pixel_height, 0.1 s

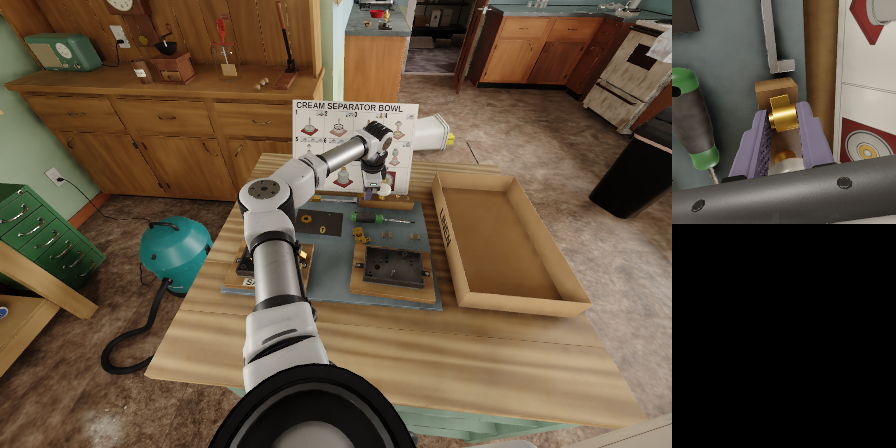R 102 548 658, -1 98 19, -5 -19 98, 24. Base. Camera 609, 0 73 69, 100 0 0

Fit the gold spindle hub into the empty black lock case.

R366191063500500500476 B500500500
